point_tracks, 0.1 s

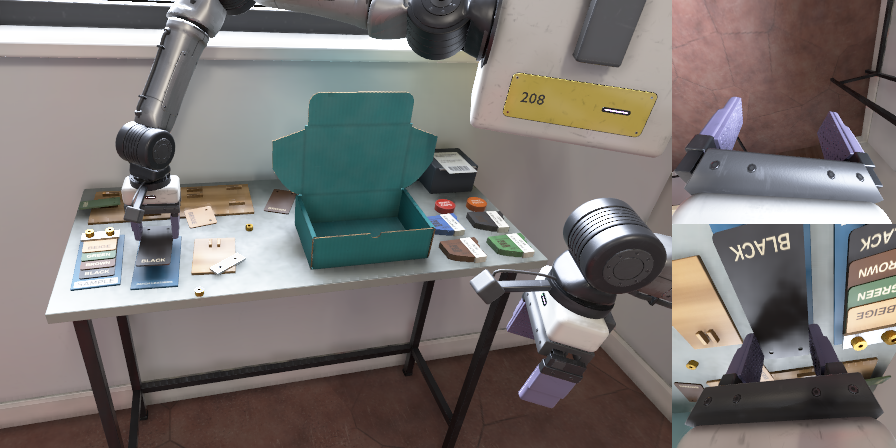R -343 10 945, -8 84 54, -97 4 -22, 56. L 233 159 585, -24 80 55, 16 -53 84, 94. Base. Camera 1395, 8 -83 -54
0: (148.7, 172.4, 0.880)
1: (177.1, 227.3, 0.953)
2: (135.1, 229.2, 0.936)
10: (582.8, 283.0, 0.519)
11: (523.2, 323.6, 0.632)
12: (540.0, 396.4, 0.537)
base: (0.000, 0.000, 0.000)

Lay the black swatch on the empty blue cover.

0: (149.0, 174.3, 0.883)
1: (174.2, 229.0, 0.954)
2: (138.6, 230.8, 0.940)
